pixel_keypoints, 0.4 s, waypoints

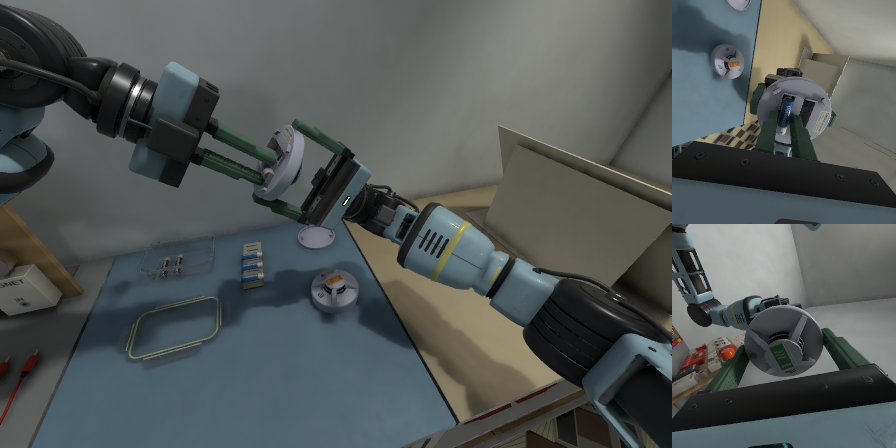R -72 -78 359, -73 -29 -62, 55 -78 -29, 99. L -97 -73 341, 76 30 58, 55 -77 -32, 19. Base. Camera 473, 0 -79 -61

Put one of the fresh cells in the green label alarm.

R508458497424460492465356500 L301328484419393492410420482 B500500500
